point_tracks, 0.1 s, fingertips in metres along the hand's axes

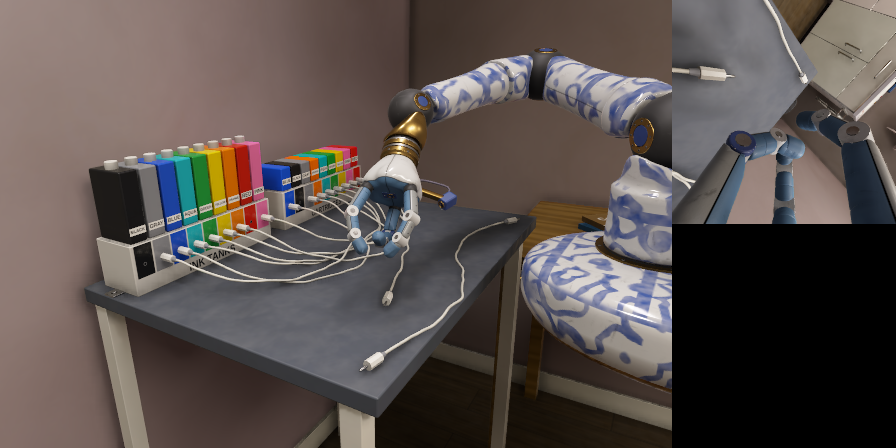R 60 36 700, -25 87 -42, -27 -48 -83, 22, tips 0 12 127, 20 11 147, -19 12 147. Base. Camera 352, -4 -95 -31
0: (393.8, 177.9, 0.750)
1: (380.0, 254.7, 0.717)
2: (374.0, 241.6, 0.682)
3 thumb: (0.000, 0.012, 0.127)
4 index: (0.020, 0.011, 0.147)
5 middle: (-0.019, 0.012, 0.147)
base: (0.000, 0.000, 0.000)

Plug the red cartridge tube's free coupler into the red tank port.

0: (395.8, 182.2, 0.789)
1: (387.7, 255.6, 0.753)
2: (383.8, 243.4, 0.717)
3 thumb: (0.000, 0.012, 0.126)
4 index: (0.019, 0.012, 0.147)
